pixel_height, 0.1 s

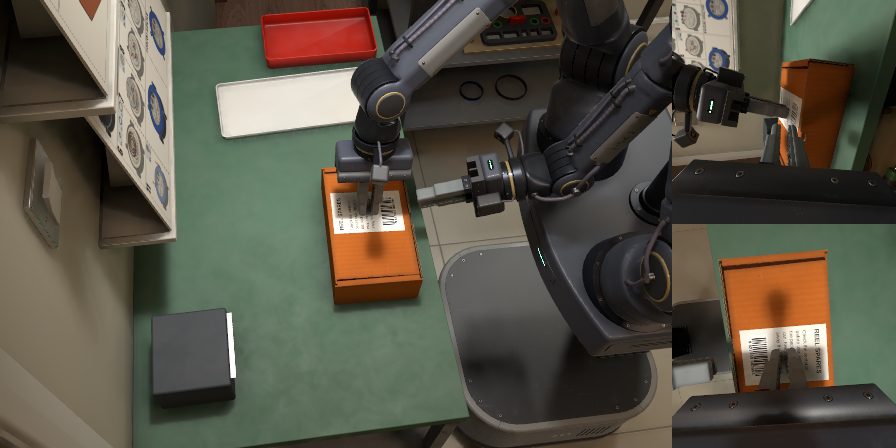R 78 951 584, -1 97 -25, -99 -4 -10, 9. L 167 934 590, -96 26 -9, 26 97 2, 8. Base. Camera 1035, 2 87 50, 100 -3 0

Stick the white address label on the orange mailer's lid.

R368205085500500500501 L424197101500500500501 B500500500
